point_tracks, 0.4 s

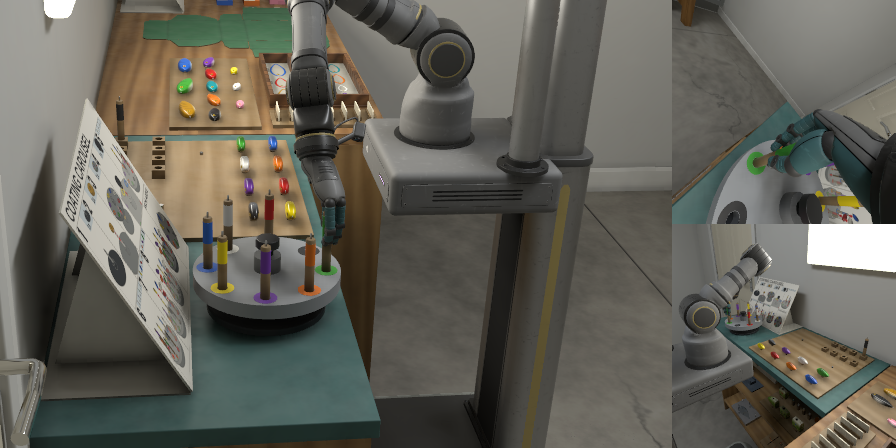R -11 17 1520, -6 90 43, 24 43 -87, 7, tips 13 28 105, 20 45 105, 5 48 105. Base. Camera 785, 5 -90 -43
0: (332.3, 158.9, 1.468)
1: (325.7, 230.5, 1.531)
2: (329.9, 238.5, 1.508)
3: (0.013, 0.028, 0.105)
4: (0.020, 0.045, 0.105)
5: (0.005, 0.048, 0.105)
base: (0.000, 0.000, 0.000)

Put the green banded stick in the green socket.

0: (332.2, 165.9, 1.472)
1: (326.1, 238.1, 1.533)
2: (329.2, 244.1, 1.515)
3: (0.013, 0.031, 0.104)
4: (0.020, 0.044, 0.105)
5: (0.005, 0.047, 0.105)
